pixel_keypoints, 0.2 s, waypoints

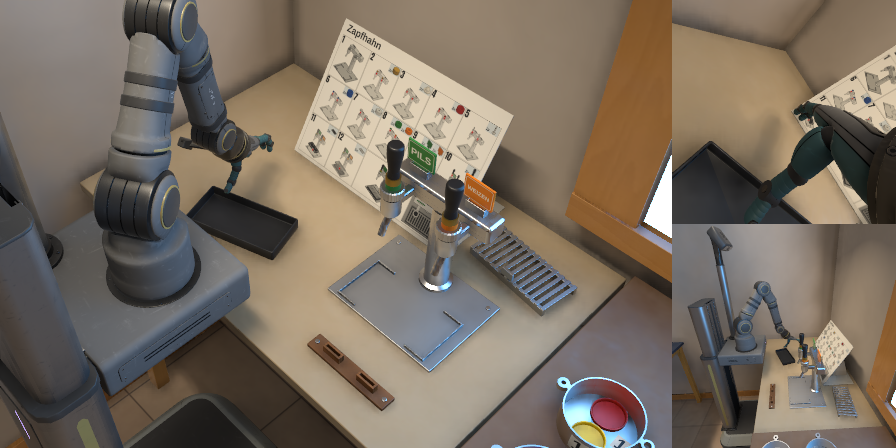R -176 -103 1641, -1 68 73, 47 -64 61, 81, tips 13 -31 89, 18 110 89, 4 111 91. Base. Camera 1198, 1 -68 -73

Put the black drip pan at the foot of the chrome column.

R407353497397446498424399498t499500501i500500500m500500500 B442449500
